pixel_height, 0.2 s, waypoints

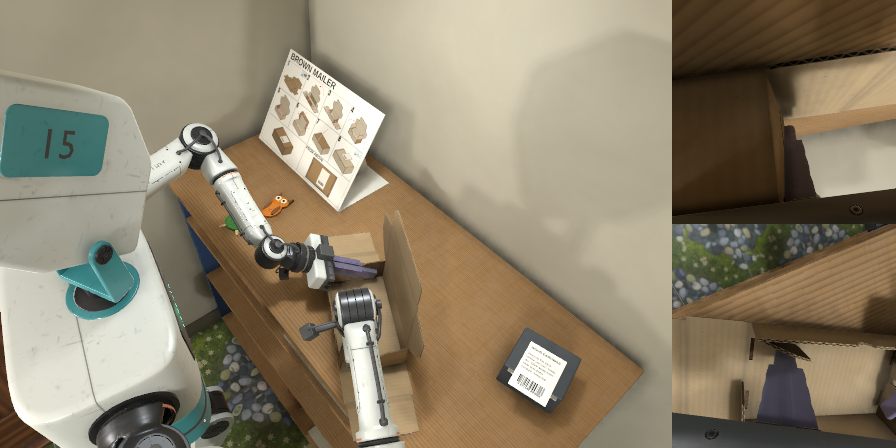R 31 928 473, 0 97 24, -14 -24 96, 0. L 81 947 678, 88 45 13, -14 0 99, 2. Base. Camera 979, 0 75 66, 100 0 0

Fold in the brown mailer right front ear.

R371368061491499502500 L369271030500499500498 B500500500
